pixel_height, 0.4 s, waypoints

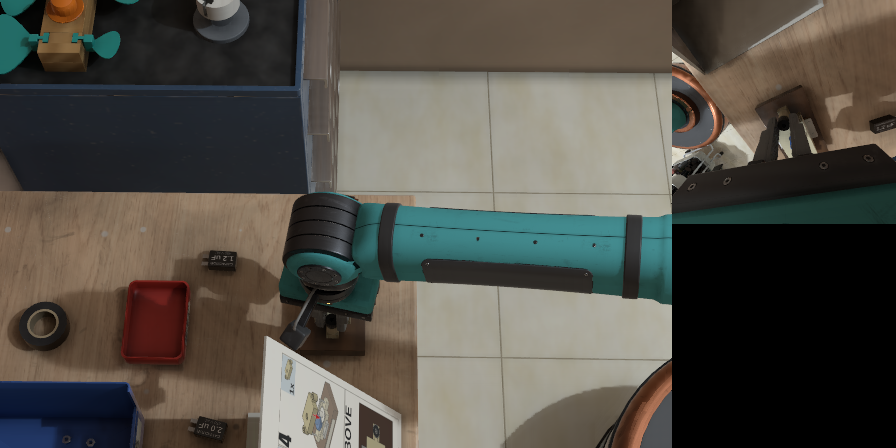R -29 1297 540, 1 100 0, -97 1 23, 16. Camera 1363, -2 89 46, 100 2 0

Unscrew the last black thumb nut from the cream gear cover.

R331317066499393500495
